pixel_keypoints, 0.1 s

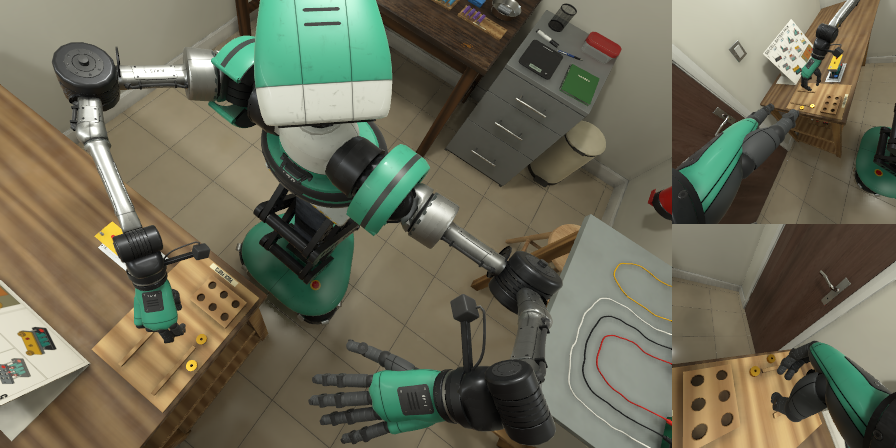R -348 203 757, -15 38 91, 17 92 -35, 27, tips 15 27 123, 23 70 125, 6 69 124, -10 40 65, -21 39 59. L 71 234 543, -10 21 97, 97 -19 14, 49, tips 69 -87 87, 34 -146 93, 6 -157 98, -23 -147 95, -49 -123 82. Base. Camera 1798, 14 -39 -91

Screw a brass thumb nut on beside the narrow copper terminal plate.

R342650529355646522357673526t500500500i500498500m500500500r500500500l500500500 L565749500566710501522728499t500499500m499500500r500499498l501499501 B500500500
